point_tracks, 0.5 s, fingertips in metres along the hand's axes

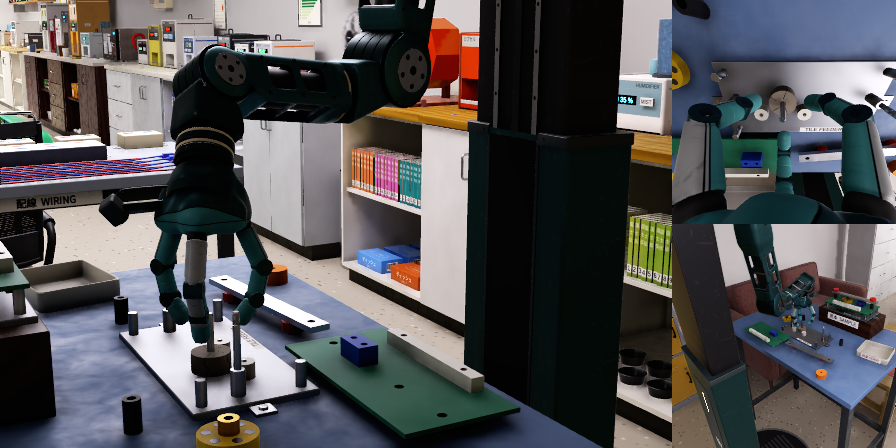R -131 94 961, 1 98 22, 5 -22 97, 57, tips 0 -39 153, 31 18 153, -31 18 153. Base. Camera 1202, -1 -98 -21
0: (202.7, 199.8, 0.935)
1: (200.3, 326.8, 0.923)
2: (213.9, 303.4, 0.998)
3 thumb: (0.000, -0.039, 0.153)
4 index: (0.031, 0.018, 0.153)
5 middle: (-0.031, 0.018, 0.153)
base: (0.000, 0.000, 0.000)

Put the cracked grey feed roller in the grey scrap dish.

0: (203.5, 207.5, 0.936)
1: (201.4, 333.9, 0.926)
2: (214.5, 310.9, 0.998)
3 thumb: (0.000, -0.036, 0.152)
4 index: (0.030, 0.017, 0.152)
5 middle: (-0.030, 0.017, 0.153)
